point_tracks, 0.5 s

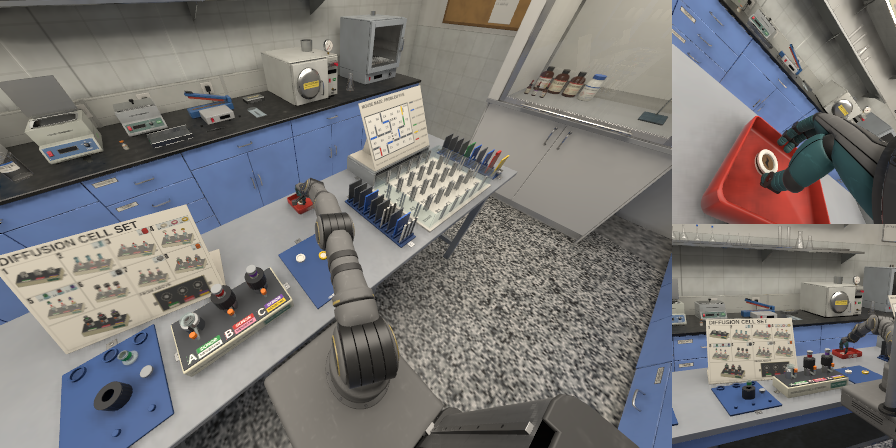R -158 -118 1021, -11 50 86, -44 -80 41, 41, tips 12 11 105, 18 65 106, 3 64 106. Base. Camera 697, 0 -68 -73
0: (299.5, 179.7, 0.918)
1: (302.8, 202.3, 1.008)
2: (297.7, 192.2, 1.034)
3: (0.012, 0.011, 0.105)
4: (0.018, 0.065, 0.106)
5: (0.003, 0.064, 0.106)
base: (0.000, 0.000, 0.000)

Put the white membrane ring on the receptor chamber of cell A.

0: (310.1, 175.8, 0.872)
1: (314.8, 203.1, 0.949)
2: (306.3, 191.0, 0.987)
3: (0.012, 0.003, 0.105)
4: (0.018, 0.075, 0.106)
5: (0.003, 0.075, 0.106)
